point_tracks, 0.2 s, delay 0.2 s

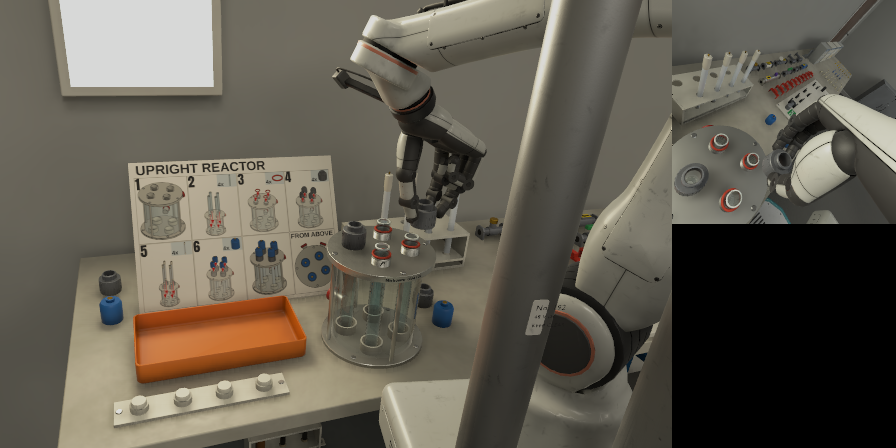R 148 -28 916, -5 90 43, 78 -23 58, 32, tips 21 38 176, 35 91 178, 9 91 177, -14 61 80, -31 60 72. Base. Camera 642, 7 -90 -42
0: (433.3, 136.0, 0.865)
1: (413.1, 209.3, 0.901)
2: (434.5, 202.7, 0.931)
3: (0.021, 0.038, 0.176)
4: (0.035, 0.091, 0.178)
5: (0.009, 0.091, 0.177)
6: (-0.014, 0.061, 0.080)
7: (-0.031, 0.060, 0.072)
base: (0.000, 0.000, 0.000)

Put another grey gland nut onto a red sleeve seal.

0: (396.9, 138.7, 0.850)
1: (385.0, 213.8, 0.885)
2: (391.5, 205.8, 0.917)
3: (0.025, 0.065, 0.169)
4: (0.031, 0.077, 0.173)
5: (0.008, 0.081, 0.174)
6: (-0.015, 0.060, 0.080)
7: (-0.030, 0.059, 0.072)
